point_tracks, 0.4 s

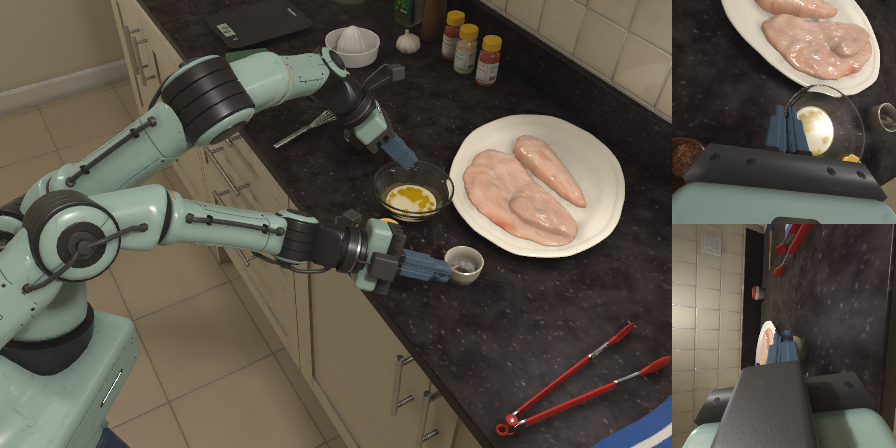R 153 69 987, 95 23 20, -28 90 32, 1. L 124 -116 1183, 66 56 49, 11 58 -81, 5. Camera 1722, 0 -71 -70
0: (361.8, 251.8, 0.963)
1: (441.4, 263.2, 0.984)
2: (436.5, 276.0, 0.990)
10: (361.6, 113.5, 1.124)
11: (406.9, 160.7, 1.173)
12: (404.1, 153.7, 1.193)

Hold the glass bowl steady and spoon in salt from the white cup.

0: (357.9, 262.4, 0.966)
1: (439.3, 266.5, 0.980)
2: (435.8, 277.9, 0.989)
10: (361.9, 113.7, 1.124)
11: (406.8, 160.2, 1.176)
12: (404.6, 154.6, 1.192)
